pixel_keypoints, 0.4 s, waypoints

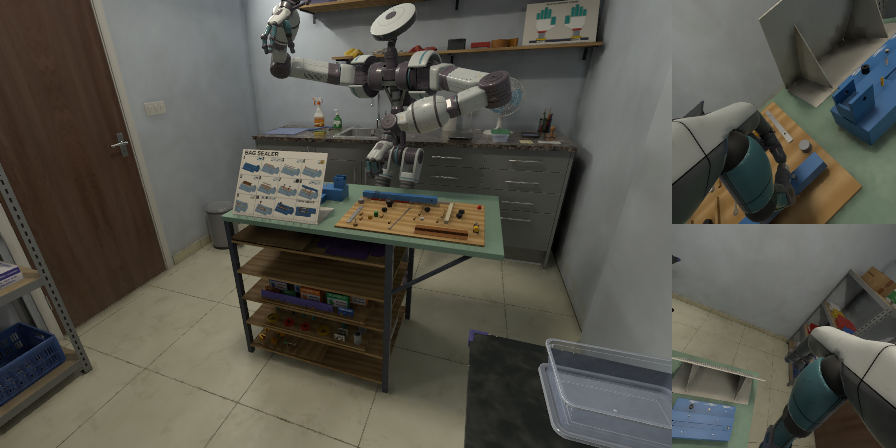R -247 -786 1527, 4 91 41, -63 34 -70, 119, tips 21 -14 152, 30 130 154, 6 130 155. L 183 -214 1580, 5 91 41, 58 -36 73, 2, tips 24 -40 133, 27 -70 136, 9 -56 79. Base. Camera 1395, -4 -91 -41

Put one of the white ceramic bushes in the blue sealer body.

R442193500456239500433238500 L513384518515421514514422520t500494498i501507497m500500500 B500500500
